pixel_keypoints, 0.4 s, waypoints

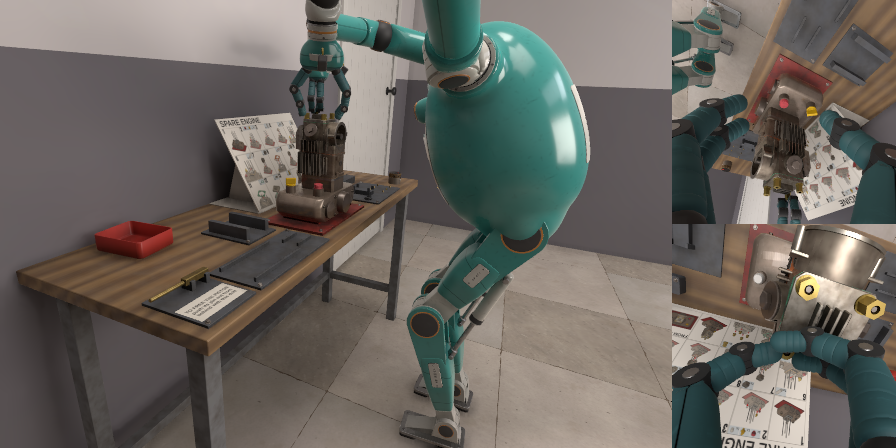R -53 -322 1173, -4 94 34, -11 33 -94, 0, tips 0 -10 130, 12 -2 126, -12 14 132. L -34 -253 897, -4 82 57, -100 -4 -2, 63, tips 0 41 145, 12 -39 147, -12 -39 147. Base. Camera 1063, 4 -94 -33

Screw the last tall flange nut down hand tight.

R482269497483334495478334499t500517487i500495497m500479488 L485244500464328500504330500t500500500i500499500m500500500 B500500500
